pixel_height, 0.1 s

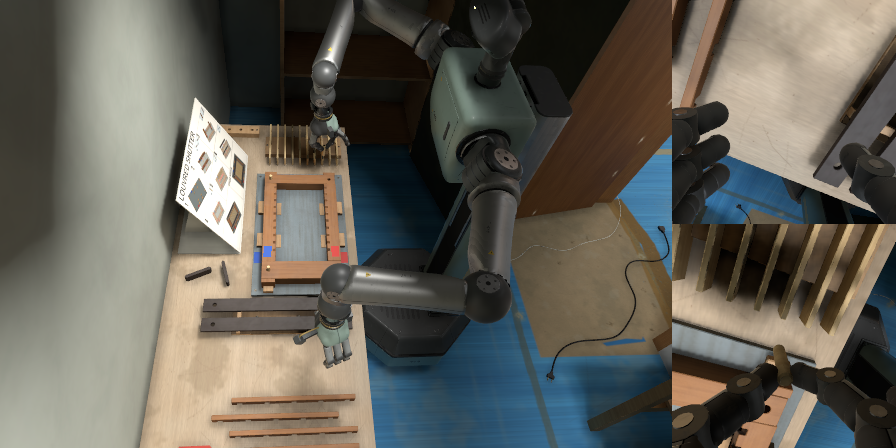R 62 1170 1183, 9 99 8, 88 -11 47, 4, tips 0 -11 145, 23 78 145, 0 10 146, -23 78 145. L 80 1154 470, 0 100 1, -42 0 91, 72, tips 0 46 145, 23 -44 147, 0 -44 146, -23 -44 147. Base. Camera 1289, 7 81 59, 100 -9 0

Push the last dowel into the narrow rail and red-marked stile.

R327158111500500500496t500512495i500500500m500482492r500500500 L327342135500500500499t500500500i500499500m500500500r500499500 B500500500
